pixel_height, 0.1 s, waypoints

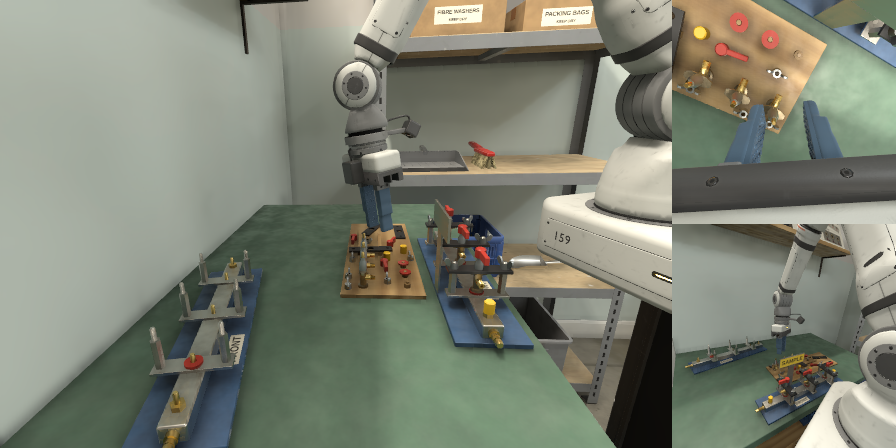R 69 189 583, 15 99 -3, 45 -9 -89, 33. Base. Camera 320, -1 31 95, 100 3 0

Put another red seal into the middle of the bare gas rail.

R394220120507541493500 B499500500
